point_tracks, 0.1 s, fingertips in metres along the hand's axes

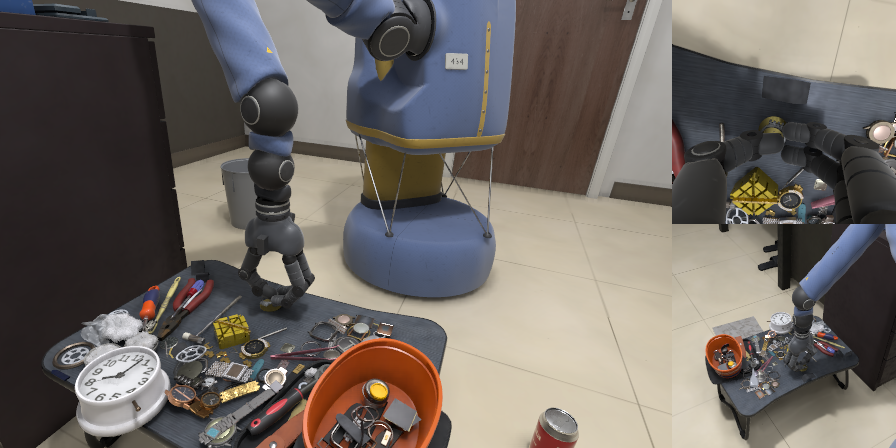R -116 146 738, -3 92 40, 95 16 -29, 0, tips 0 -11 158, 15 8 159, -15 8 160. Camera 717, 3 -91 -40
0: (273.4, 242.9, 0.690)
1: (271.0, 296.9, 0.741)
2: (280.2, 299.1, 0.735)
3 thumb: (0.000, -0.011, 0.158)
4 index: (0.015, 0.008, 0.159)
5 middle: (-0.015, 0.008, 0.160)

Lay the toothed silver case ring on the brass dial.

0: (274.0, 245.6, 0.692)
1: (271.5, 299.3, 0.743)
2: (280.8, 301.5, 0.737)
3 thumb: (0.000, -0.008, 0.156)
4 index: (0.015, 0.006, 0.158)
5 middle: (-0.015, 0.005, 0.159)
